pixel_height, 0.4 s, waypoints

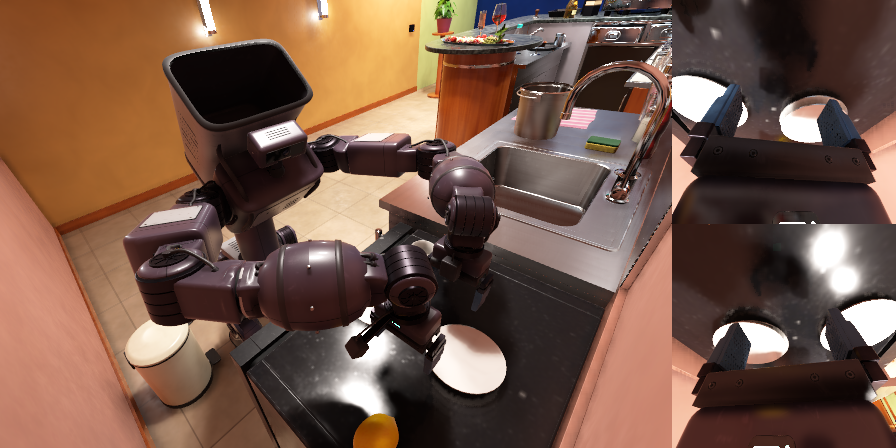R 80 499 331, 4 100 5, -71 -1 70, 94. L 199 499 451, -5 100 -5, 70 0 -71, 94. Camera 570, -5 58 82, 100 9 0

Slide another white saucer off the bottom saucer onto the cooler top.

R442370070499500500500 L490306069500500499500
